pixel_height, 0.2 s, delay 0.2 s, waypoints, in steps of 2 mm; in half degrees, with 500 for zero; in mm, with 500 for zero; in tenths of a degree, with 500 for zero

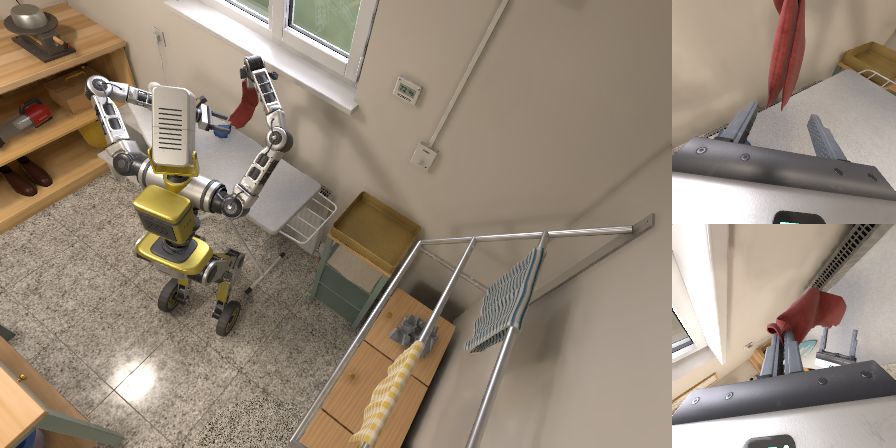R -202 923 1365, -19 74 64, 21 67 -71, 5. L -313 1163 1348, 86 44 26, 24 12 -96, 70. Base. Camera 2195, 14 80 58, 98 -18 0

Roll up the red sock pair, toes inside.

R249079636499500499496
